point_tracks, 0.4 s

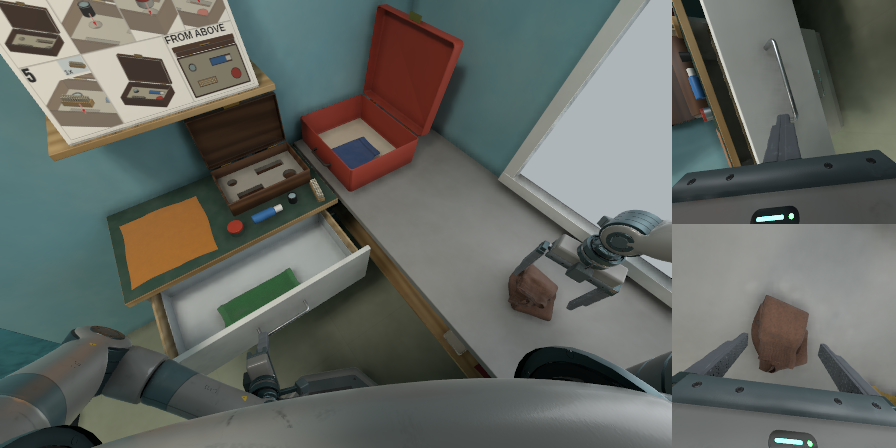R 549 165 724, 0 57 82, 72 57 -39, 128. L -206 323 781, -25 -28 93, 18 93 33, 0. Base. Head -8 55. Camera 938, 0 -57 -82
0: (576.5, 265.3, 0.625)
1: (516.0, 268.0, 0.753)
2: (573.6, 304.8, 0.695)
10: (262.9, 369.4, 0.670)
11: (263.5, 339.6, 0.784)
12: (261.6, 334.0, 0.778)
base: (0.000, 0.000, 0.000)
head: (-0.140, 0.961)

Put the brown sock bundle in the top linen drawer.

0: (565.5, 272.2, 0.660)
1: (512.4, 275.7, 0.784)
2: (560.2, 307.0, 0.732)
10: (263.0, 369.3, 0.670)
11: (263.6, 339.6, 0.784)
12: (261.6, 334.0, 0.778)
head: (-0.143, 0.959)
